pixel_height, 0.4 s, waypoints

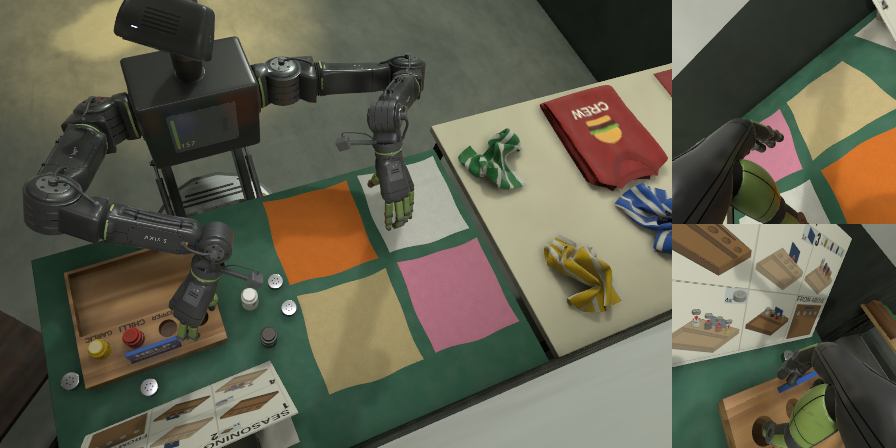R -171 1087 286, -1 100 0, -47 -1 -88, 52, tips 15 14 124, 23 80 126, 6 80 125, -10 40 66, -22 39 60. L 221 1010 555, 0 100 0, -38 0 93, 96, tips 15 12 123, 21 -106 124, 4 -106 125, -13 -107 122, -28 -104 102. Base. Camera 1216, 10 89 44, 99 -11 0

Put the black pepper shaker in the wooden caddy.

R237321125501500500501t500500500i501500500m500499500r500500500l500500500 L380203206500500500500 B500500500
